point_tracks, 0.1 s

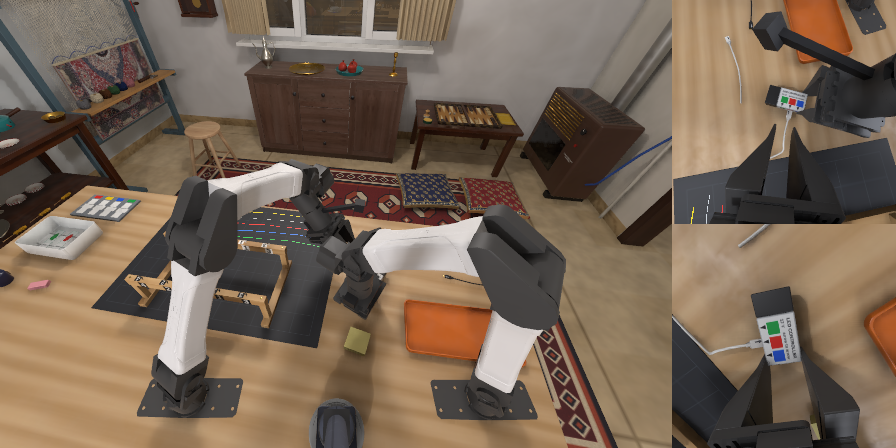R 85 165 715, 7 56 83, 83 42 -36, 40. L 44 61 693, 52 73 44, -49 68 -55, 21. Camera 1508, 0 -71 -71
0: (368.6, 266.0, 0.615)
1: (357.5, 279.7, 0.725)
2: (377.1, 291.0, 0.704)
10: (326.9, 211.8, 0.641)
11: (348.3, 252.5, 0.682)
12: (355.5, 241.1, 0.705)

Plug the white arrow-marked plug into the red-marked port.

0: (369.7, 261.9, 0.614)
1: (361.0, 276.4, 0.723)
2: (376.4, 287.2, 0.703)
10: (314.7, 198.0, 0.632)
11: (338.5, 239.1, 0.674)
12: (345.6, 227.5, 0.697)
